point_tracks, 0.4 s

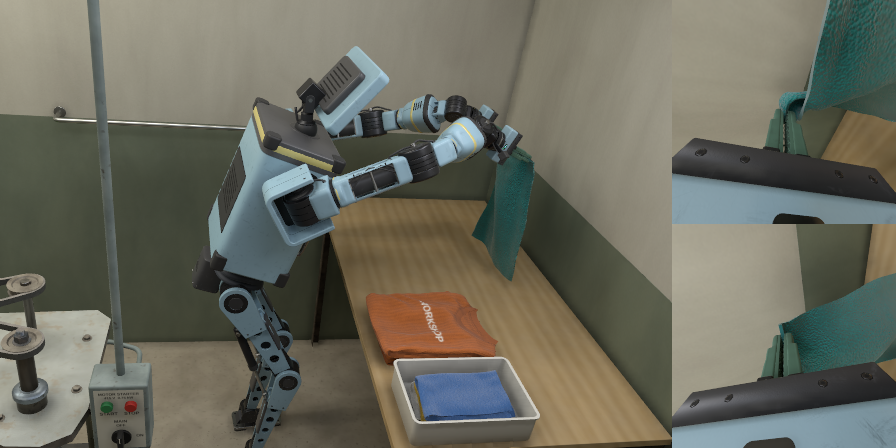R 608 -213 1991, 84 35 41, -50 80 33, 3. L 578 -308 2152, 86 36 36, -48 80 37, 4. Base. Camera 1981, 11 -87 -47
0: (497.6, 141.2, 1.942)
1: (527.3, 153.4, 1.987)
2: (523.0, 159.4, 1.995)
10: (475.2, 119.4, 2.108)
11: (500.3, 136.9, 2.156)
12: (504.4, 130.9, 2.147)
base: (0.000, 0.000, 0.000)

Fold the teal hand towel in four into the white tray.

0: (487.2, 149.9, 1.948)
1: (516.2, 163.2, 1.995)
2: (512.1, 168.8, 2.002)
10: (467.2, 127.4, 2.115)
11: (491.6, 145.2, 2.165)
12: (494.9, 140.3, 2.159)
